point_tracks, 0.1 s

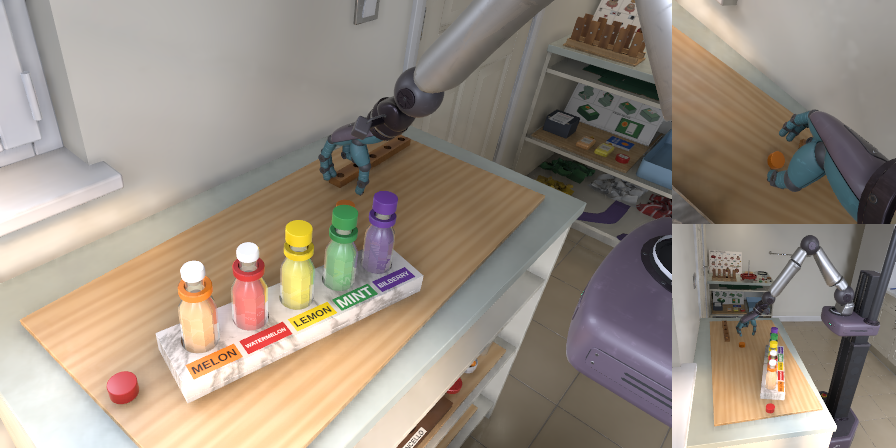R 16 -81 991, -8 80 60, -75 -44 49, 56, tips 15 11 125, 24 82 125, 6 83 126, -10 40 66, -22 39 60. Base. Camera 1491, 7 -80 -60
0: (349.7, 119.8, 0.919)
1: (359.7, 187.4, 0.973)
2: (328.3, 170.9, 1.010)
3: (0.015, 0.011, 0.125)
4: (0.024, 0.082, 0.125)
5: (0.006, 0.083, 0.126)
6: (-0.010, 0.040, 0.066)
7: (-0.022, 0.039, 0.060)
base: (0.000, 0.000, 0.000)

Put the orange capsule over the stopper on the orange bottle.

0: (352.0, 132.3, 0.975)
1: (360.9, 195.8, 1.028)
2: (332.7, 178.9, 1.068)
4: (0.024, 0.083, 0.125)
7: (-0.021, 0.039, 0.060)
